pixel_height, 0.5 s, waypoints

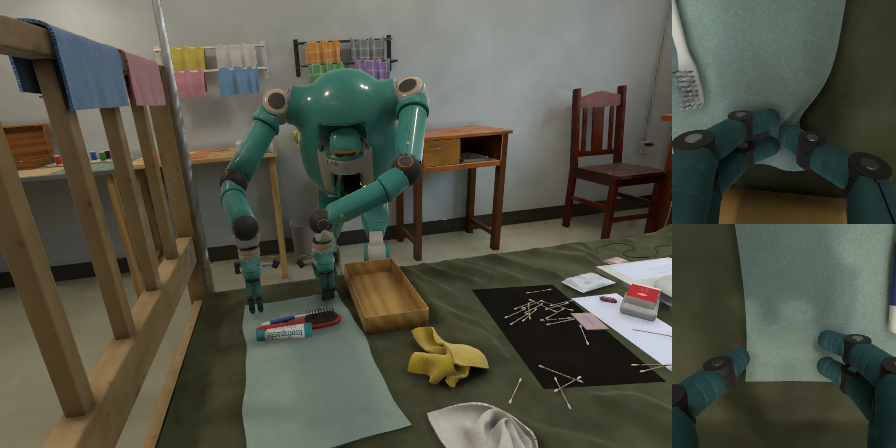R -274 565 990, -1 100 0, 22 0 -98, 52, tips 0 -36 146, 12 34 147, -12 34 147. L -67 575 1031, 0 100 -1, -21 1 98, 0, tips 0 5 141, 12 -11 145, -12 -10 144. Base. Camera 597, -2 32 95, 100 6 0

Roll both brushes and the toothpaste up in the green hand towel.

R256303024500500500497t500501500i500499499m500499499 L326293020500500500500t500481489i500520491m500517492
